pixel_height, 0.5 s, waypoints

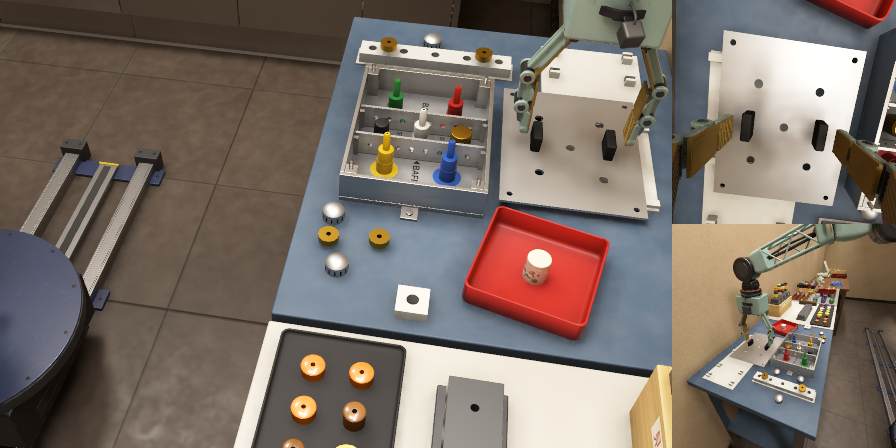R 353 727 850, -1 100 0, -99 -1 17, 135. Camera 782, 1 74 67, 100 -1 0

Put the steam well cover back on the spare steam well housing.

R573136031500499499500
